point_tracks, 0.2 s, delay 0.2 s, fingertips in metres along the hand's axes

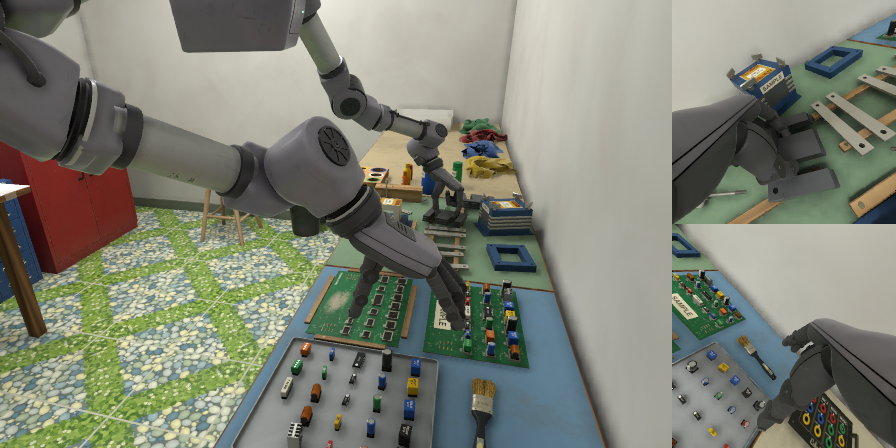R 83 105 548, 2 92 39, 100 -1 -1, 96, tips 15 -12 123, 26 105 124, 5 106 125, -16 106 122, -40 102 103. L 335 -32 1337, -10 98 16, -93 -15 34, 20, tips 15 -22 124, 23 -70 125, 5 -44 72, -11 -40 63, -27 -38 57. Base. Camera 1316, -2 -92 -40
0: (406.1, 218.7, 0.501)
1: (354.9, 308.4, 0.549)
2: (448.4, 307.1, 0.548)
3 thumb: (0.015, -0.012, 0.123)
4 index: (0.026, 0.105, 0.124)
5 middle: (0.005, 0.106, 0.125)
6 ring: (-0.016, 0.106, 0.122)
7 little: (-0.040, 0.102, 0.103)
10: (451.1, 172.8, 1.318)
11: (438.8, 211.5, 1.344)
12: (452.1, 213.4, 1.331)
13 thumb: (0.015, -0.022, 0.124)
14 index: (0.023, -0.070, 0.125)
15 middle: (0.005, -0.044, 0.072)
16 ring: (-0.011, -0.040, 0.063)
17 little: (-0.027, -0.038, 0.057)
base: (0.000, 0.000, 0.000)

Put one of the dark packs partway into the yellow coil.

0: (406.2, 218.6, 0.501)
1: (355.1, 308.3, 0.549)
2: (448.5, 307.0, 0.548)
10: (451.1, 171.7, 1.317)
11: (441.3, 210.7, 1.340)
12: (449.7, 211.9, 1.332)
13 thumb: (0.016, -0.031, 0.123)
14 index: (0.022, -0.063, 0.124)
15 middle: (0.005, -0.044, 0.067)
16 ring: (-0.011, -0.041, 0.059)
17 little: (-0.027, -0.038, 0.054)
